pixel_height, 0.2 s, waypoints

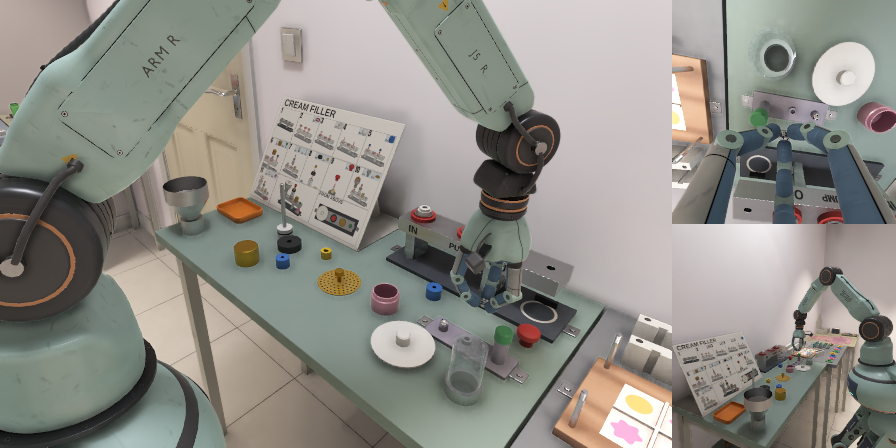R 223 407 513, 1 100 0, -42 0 91, 11, tips 0 -13 146, 11 6 145, -12 7 146. Base. Camera 519, 0 48 88, 100 0 0

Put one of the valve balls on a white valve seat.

R493267146500506500489t500503499i497498499m502498499 B500500500
